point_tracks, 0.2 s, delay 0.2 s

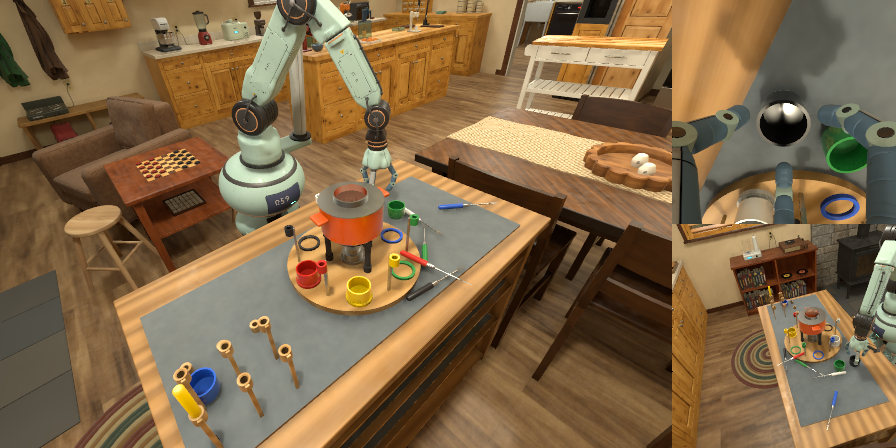R 139 -122 1073, 6 79 60, 62 44 -65, 70, tips 0 -43 146, 37 21 147, -37 22 147. Base. Camera 639, -6 -79 -61
0: (376.0, 154.9, 1.000)
1: (366.5, 182.7, 1.102)
2: (385.1, 192.3, 1.044)
3: (0.000, -0.043, 0.146)
4: (0.037, 0.021, 0.147)
5: (-0.037, 0.022, 0.147)
base: (0.000, 0.000, 0.000)

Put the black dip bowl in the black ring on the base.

0: (375.6, 163.9, 1.019)
1: (366.2, 190.3, 1.121)
2: (384.6, 200.3, 1.062)
4: (0.038, 0.022, 0.147)
